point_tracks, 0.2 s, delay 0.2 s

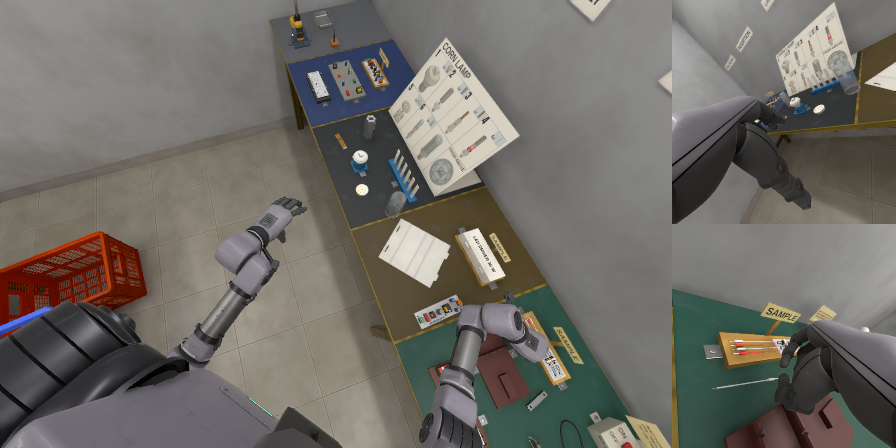R 554 350 769, 22 45 86, 85 34 -39, 0, tips 15 36 109, 22 58 109, 5 43 74, -11 40 66, -27 38 59. L -134 -1 778, 18 7 98, -49 87 3, 96, tips 15 12 123, 26 -105 124, 5 -106 125, -16 -106 122, -40 -102 103. Base. Camera 885, 0 -36 -93
0: (537.6, 336.4, 0.665)
1: (515.2, 337.5, 0.773)
2: (522.7, 341.0, 0.765)
3: (0.015, 0.036, 0.109)
4: (0.022, 0.058, 0.109)
5: (0.005, 0.043, 0.074)
6: (-0.011, 0.040, 0.066)
7: (-0.027, 0.038, 0.059)
10: (275.1, 219.6, 0.660)
11: (282.0, 239.2, 0.780)
12: (300.4, 206.1, 0.776)
13: (0.015, 0.012, 0.123)
14: (0.026, -0.105, 0.124)
15: (0.005, -0.106, 0.125)
16: (-0.016, -0.106, 0.122)
17: (-0.040, -0.102, 0.103)
base: (0.000, 0.000, 0.000)

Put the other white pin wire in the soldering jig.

0: (537.7, 335.9, 0.669)
1: (514.5, 336.7, 0.777)
2: (521.9, 340.2, 0.769)
3: (0.015, 0.035, 0.109)
4: (0.022, 0.058, 0.110)
5: (0.005, 0.043, 0.073)
6: (-0.011, 0.040, 0.067)
7: (-0.027, 0.037, 0.059)
10: (275.1, 219.6, 0.660)
11: (281.9, 239.3, 0.780)
12: (300.4, 206.1, 0.776)
